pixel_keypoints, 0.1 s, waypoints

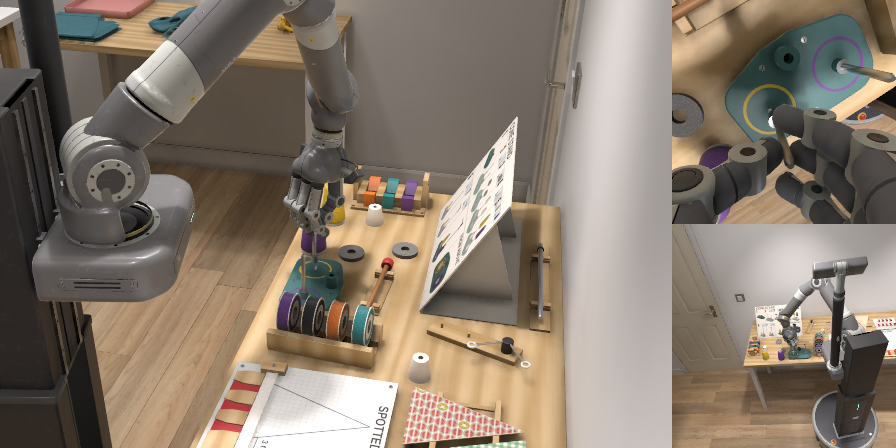R -42 -2 1737, -13 90 41, -73 19 -66, 3, tips 0 -13 176, 30 0 175, 0 14 179, -30 5 175. Base. Camera 1010, 1 -86 -51

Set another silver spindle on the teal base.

R486418501482497500475500502t500507497i500500500m500489496r500500500 B500500500
